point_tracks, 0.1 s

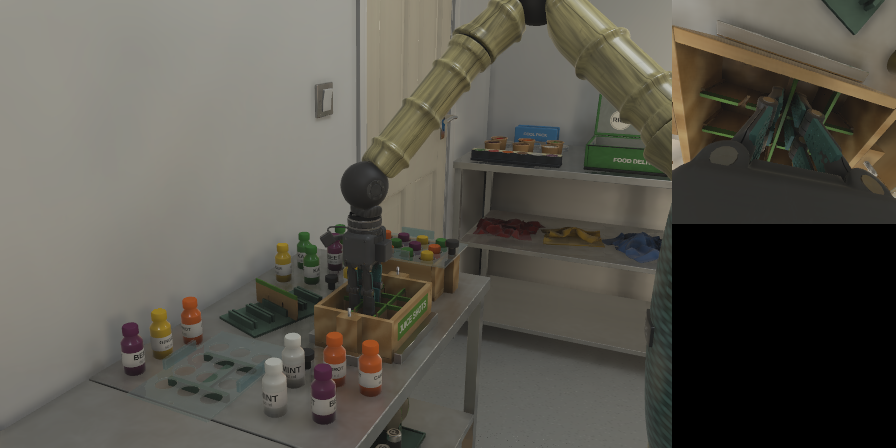R 55 150 1256, 2 95 30, 47 -27 84, 14. Base. Camera 1399, -1 -95 -30
0: (363.7, 242.2, 1.221)
1: (360.0, 304.7, 1.242)
2: (367.7, 298.1, 1.271)
base: (0.000, 0.000, 0.000)

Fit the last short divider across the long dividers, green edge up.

0: (363.5, 239.5, 1.219)
1: (359.8, 302.2, 1.241)
2: (367.5, 295.6, 1.269)
